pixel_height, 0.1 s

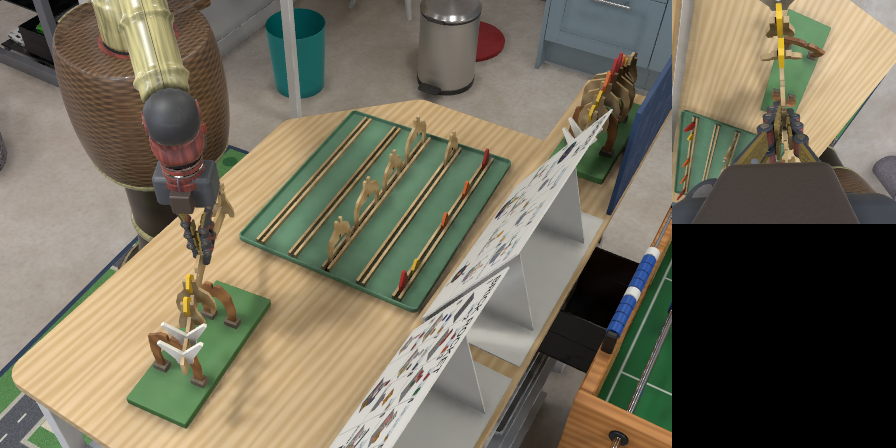R -258 935 887, -1 100 2, -100 -1 7, 5. Base. Camera 1171, -2 71 71, 100 3 0

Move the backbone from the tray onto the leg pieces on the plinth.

R193259226499518500495 B500500500
